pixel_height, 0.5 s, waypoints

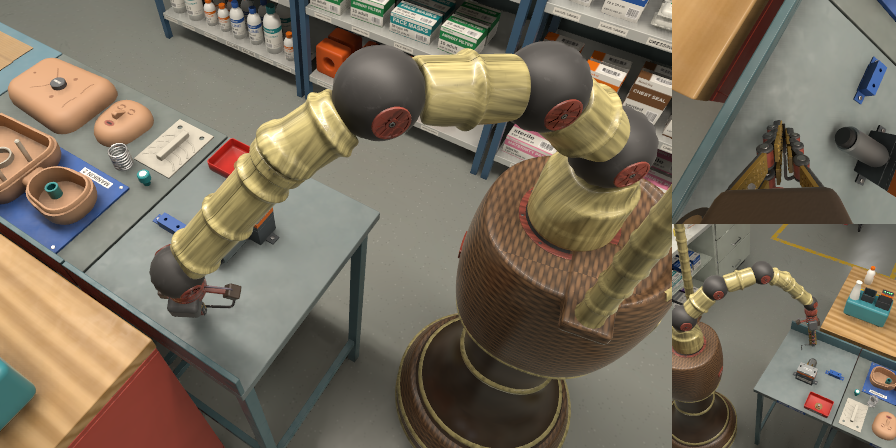R -288 974 502, -15 95 28, 3 -28 96, 4. Base. Camera 1017, 0 81 58, 100 1 0

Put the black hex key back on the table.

R196306034499500500496 B500500500
